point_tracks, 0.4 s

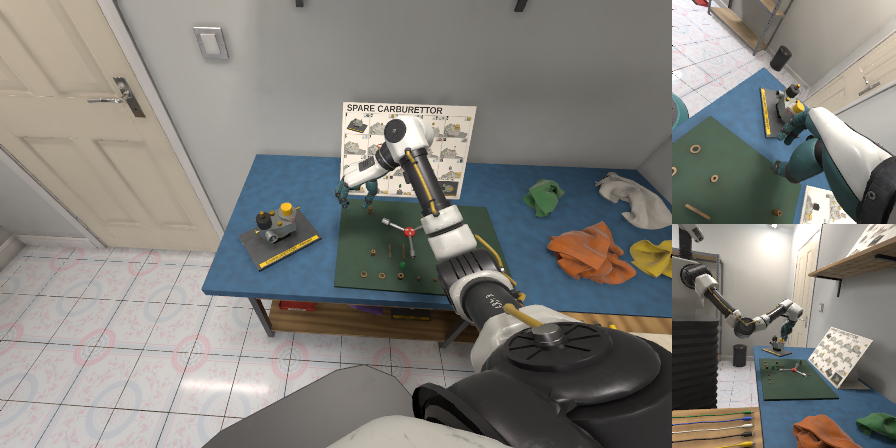R 52 -52 732, -6 64 76, -100 -1 -6, 30, tips 15 24 125, 23 69 126, 6 69 125, -10 40 66, -21 40 59. Base. Head -26 49. Camera 694, 0 -65 -76
0: (360.5, 166.4, 0.641)
1: (364.3, 203.2, 0.734)
2: (345.3, 202.9, 0.731)
3: (0.015, 0.024, 0.125)
4: (0.023, 0.069, 0.126)
5: (0.006, 0.069, 0.125)
6: (-0.010, 0.040, 0.066)
7: (-0.021, 0.040, 0.059)
base: (0.000, 0.000, 0.000)
head: (-0.448, 0.851)

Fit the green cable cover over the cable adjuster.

0: (404.1, 187.8, 0.609)
1: (401.9, 222.4, 0.704)
2: (382.9, 224.7, 0.695)
head: (-0.446, 0.851)
